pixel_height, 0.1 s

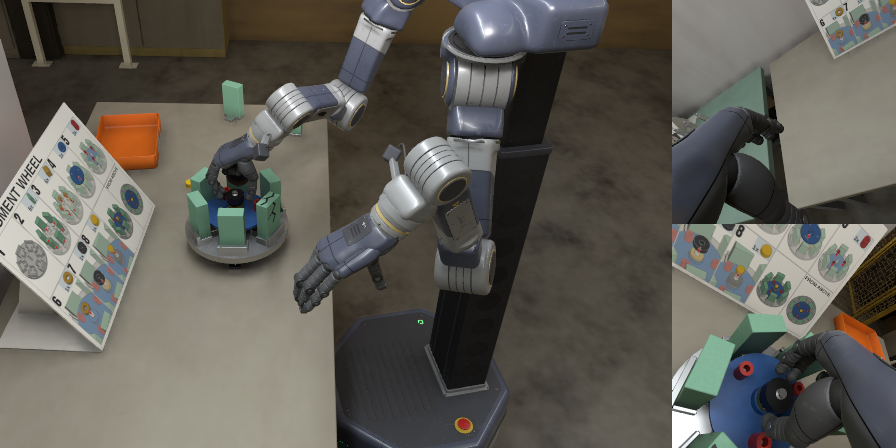R -175 856 1106, 0 100 0, -98 0 19, 44, tips 15 17 125, 24 77 126, 6 76 125, -10 40 66, -21 39 60. L 33 713 703, 0 100 0, 98 0 22, 96, tips 15 12 123, 21 -106 124, 4 -106 125, -13 -107 122, -28 -104 102. Base. Camera 987, 2 64 77, 100 -4 0

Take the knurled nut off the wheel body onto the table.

R234193131500500500493t500505500i500494500m500495500r500500499l500500500 L341287274 B500500500
